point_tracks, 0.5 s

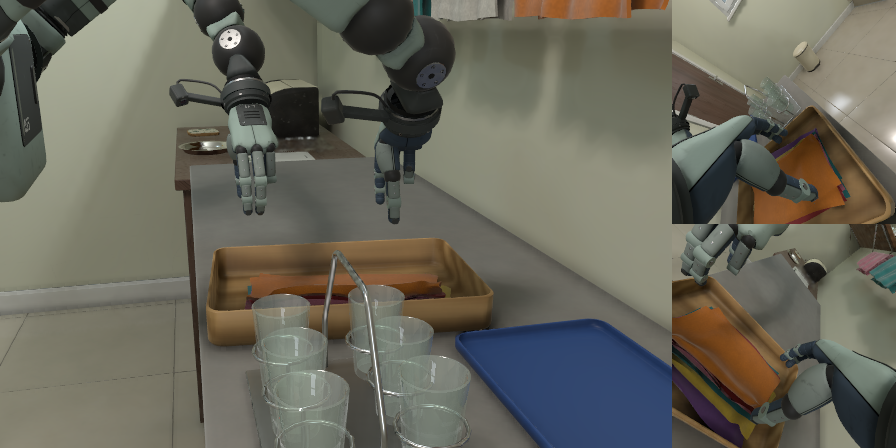R 64 -24 755, 0 96 29, -4 -29 96, 70, tips 12 -2 105, 20 81 106, 6 80 105, -8 34 55. L -112 -34 810, 0 96 28, -30 -27 91, 72, tips 13 3 105, 20 -82 106, 5 -81 106, -8 -34 55. Base. Camera 342, 0 -96 -29
0: (390.8, 100.6, 0.720)
1: (393.3, 213.5, 0.712)
2: (384.5, 193.4, 0.798)
3: (0.012, -0.002, 0.105)
4: (0.020, 0.081, 0.106)
5: (0.006, 0.080, 0.105)
6: (-0.008, 0.034, 0.055)
10: (242.6, 100.8, 0.776)
11: (240.7, 188.5, 0.852)
12: (253.6, 205.1, 0.768)
13: (0.013, 0.003, 0.105)
14: (0.020, -0.082, 0.106)
15: (0.005, -0.081, 0.106)
16: (-0.008, -0.034, 0.055)
base: (0.000, 0.000, 0.000)

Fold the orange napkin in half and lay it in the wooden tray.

0: (342.5, 76.0, 0.690)
1: (338.6, 194.9, 0.677)
2: (346.1, 174.0, 0.773)
3: (0.013, -0.011, 0.104)
4: (0.020, 0.089, 0.105)
5: (0.006, 0.089, 0.105)
6: (-0.008, 0.034, 0.056)
10: (226.2, 78.6, 0.845)
11: (219.1, 161.3, 0.922)
12: (243.6, 174.1, 0.837)
13: (0.013, 0.011, 0.104)
14: (0.020, -0.089, 0.105)
15: (0.005, -0.089, 0.106)
